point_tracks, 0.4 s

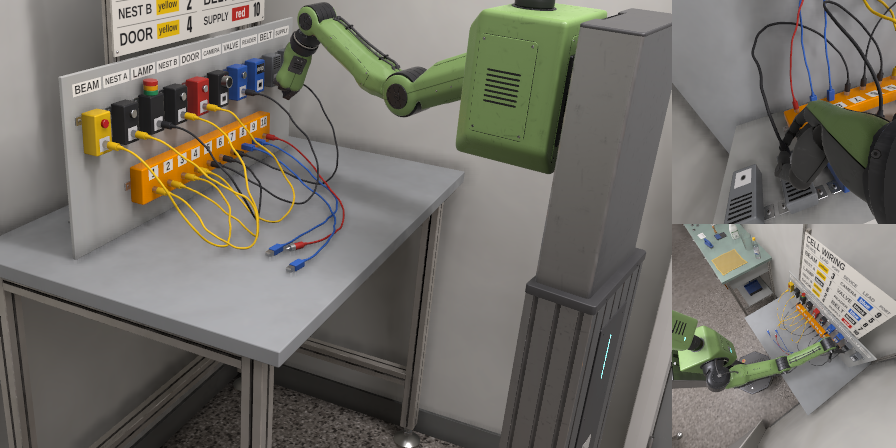R -123 -347 1944, -36 0 93, -23 97 -9, 3, tips 16 34 107, 19 58 108, 7 45 63, -10 43 56. Base. Camera 676, 6 -92 -40
0: (300.3, 71.4, 1.833)
1: (285.4, 75.5, 1.945)
2: (283.2, 84.5, 1.943)
3: (0.016, 0.034, 0.107)
4: (0.019, 0.058, 0.108)
5: (0.007, 0.045, 0.063)
6: (-0.010, 0.043, 0.056)
base: (0.000, 0.000, 0.000)

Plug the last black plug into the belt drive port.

0: (298.0, 70.0, 1.834)
1: (283.0, 74.8, 1.947)
2: (281.1, 82.7, 1.945)
3: (0.019, 0.054, 0.095)
4: (0.022, 0.039, 0.095)
5: (0.007, 0.045, 0.062)
